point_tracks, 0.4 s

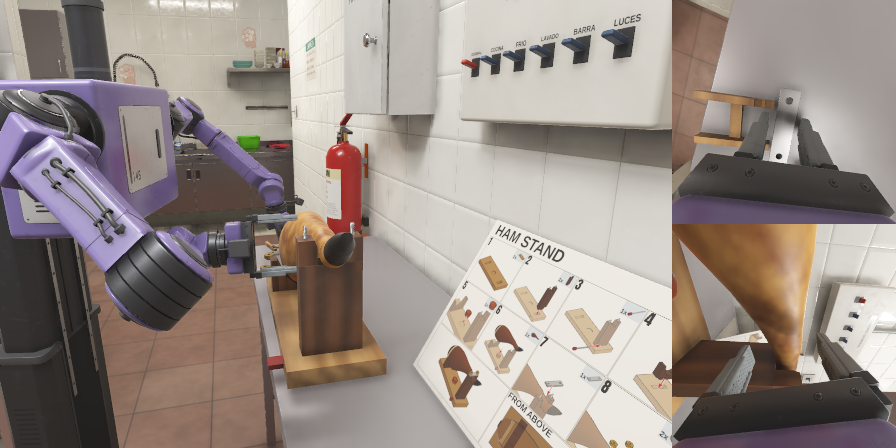R -82 38 847, 99 -7 9, -7 -100 -1, 87. L -166 76 1493, 20 92 33, 42 22 -88, 42. Base. Camera 469, -1 -97 -25
0: (228.1, 247.3, 0.837)
1: (293.9, 270.9, 0.848)
2: (290.1, 214.6, 0.847)
10: (276.8, 212.3, 1.454)
11: (288.6, 248.0, 1.466)
12: (282.6, 243.1, 1.520)
base: (0.000, 0.000, 0.000)

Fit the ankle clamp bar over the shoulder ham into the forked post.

0: (228.0, 247.3, 0.836)
1: (293.8, 270.8, 0.848)
2: (290.0, 214.6, 0.846)
10: (276.8, 214.0, 1.454)
11: (288.6, 249.7, 1.467)
12: (282.7, 244.7, 1.521)
